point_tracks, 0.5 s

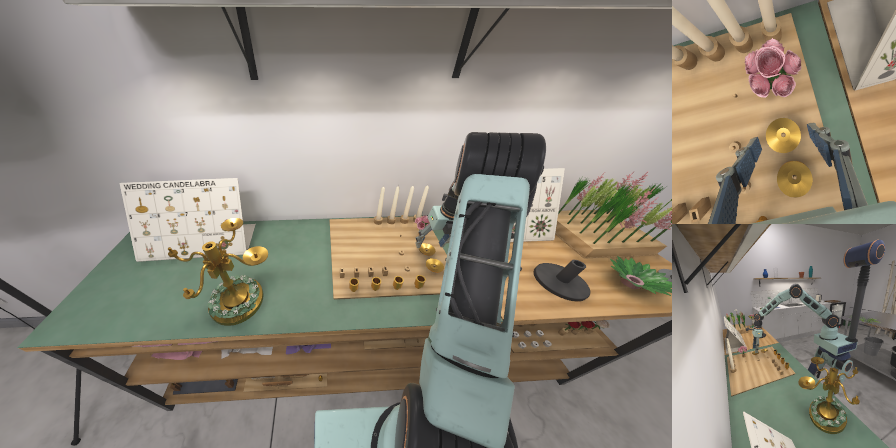R 364 72 860, -1 61 79, 100 -3 3, 80. Base. Camera 677, 0 -77 -64
0: (441.9, 222.6, 0.765)
1: (416.9, 242.2, 0.859)
2: (442.7, 241.2, 0.862)
base: (0.000, 0.000, 0.000)

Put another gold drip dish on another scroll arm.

0: (438.4, 228.8, 0.785)
1: (414.4, 247.2, 0.878)
2: (439.6, 246.3, 0.882)
